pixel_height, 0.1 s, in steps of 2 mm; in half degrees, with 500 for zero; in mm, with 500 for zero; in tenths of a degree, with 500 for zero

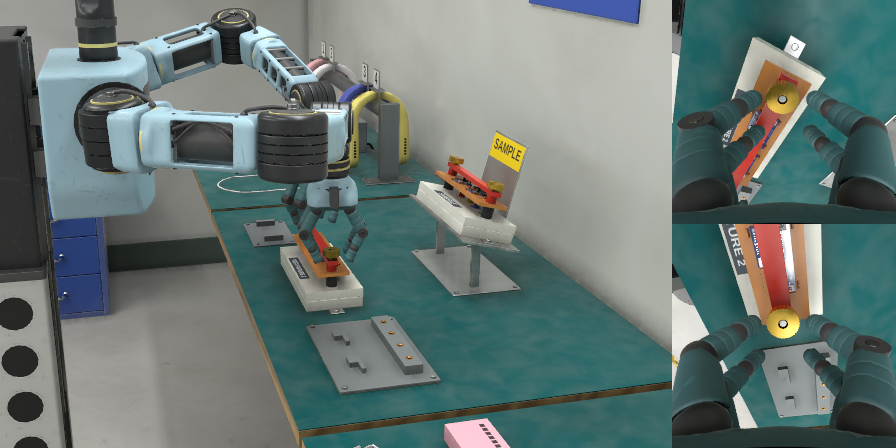R -8 531 1466, 0 100 0, 100 0 9, 38, tips 18 -27 131, 19 27 131, -19 27 131, -19 -27 131. L -42 531 1655, 0 100 0, 76 -1 65, 38, tips 19 27 131, 19 -27 131, -19 -27 131, -19 27 131. Base. Camera 1436, 0 31 95, 100 0 0

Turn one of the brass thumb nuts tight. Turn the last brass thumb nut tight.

R338249452500426500501t500500500i500501501m500499500r500500500 L317214452499426500501t500500500i500499500m500501500r500500500 B500500500
